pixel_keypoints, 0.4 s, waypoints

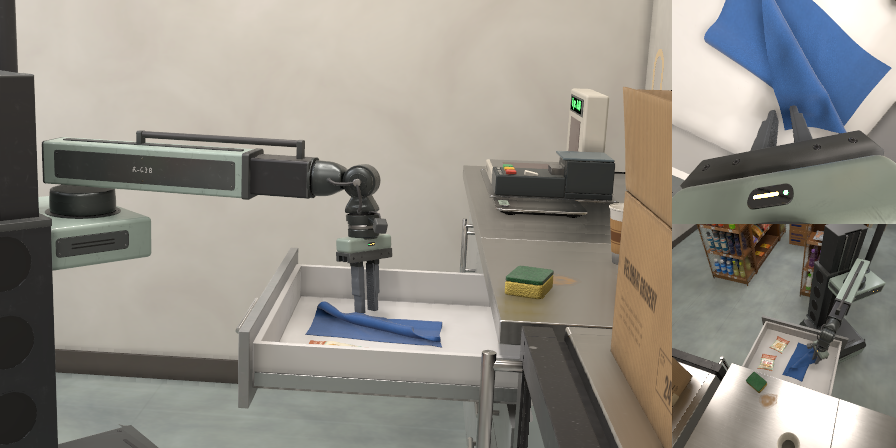R 62 168 1980, 4 99 11, -80 10 -59, 22. Camera 593, 3 -98 -21

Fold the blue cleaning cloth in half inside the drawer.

R527541501
